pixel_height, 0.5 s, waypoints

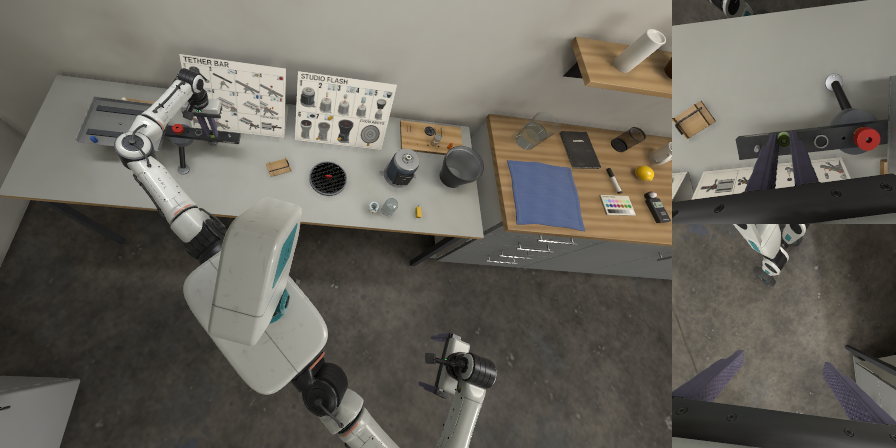R 409 964 -70, 0 100 0, 38 0 92, 128. L -367 1043 756, 0 100 -1, -100 0 2, 18. Base. Camera 1218, 12 93 35, 99 -12 0

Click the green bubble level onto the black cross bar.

R429360254500500500500 L196127159501503500482 B500500500
